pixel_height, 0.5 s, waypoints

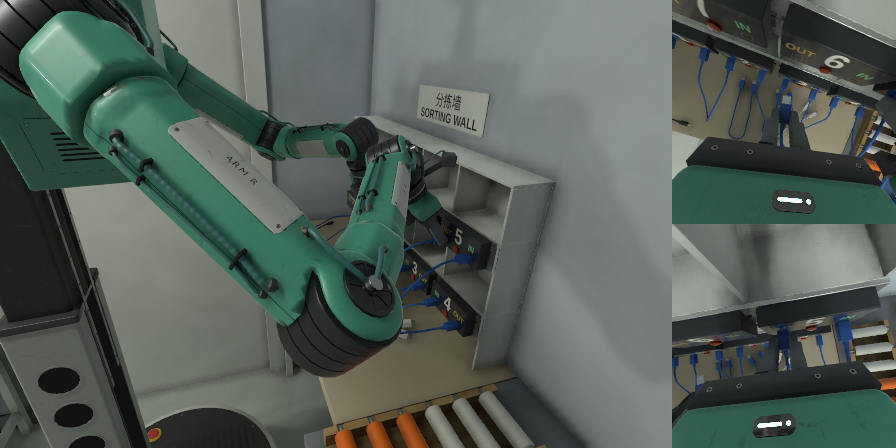R 215 335 676, 55 82 16, 29 0 -96, 15. L 115 345 791, 34 93 17, 44 0 -90, 15. Base. Camera 605, 0 42 91, 100 -1 0

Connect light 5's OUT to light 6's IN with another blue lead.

R441235268501500498486 L383217259500500500485 B500500500
